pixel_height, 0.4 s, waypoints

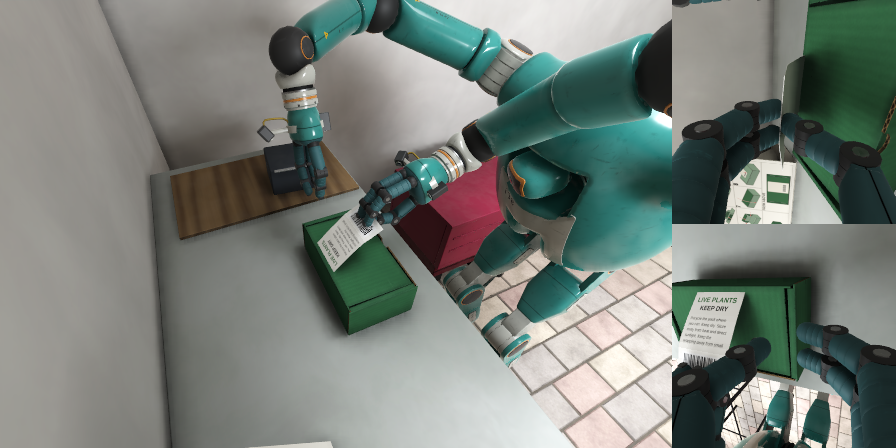R -38 390 498, 15 93 -35, -37 38 85, 20, tips 0 -19 146, 12 18 146, -12 18 146. L 58 392 416, -82 42 -39, 38 91 17, 0, tips 0 5 145, 12 -8 146, -12 -8 146. Base. Camera 530, 0 70 72, 100 0 0

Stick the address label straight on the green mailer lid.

R315187141500500500501t500499500i500500500m500500500 L372225115t500493497i500508496m500508497 B500500500
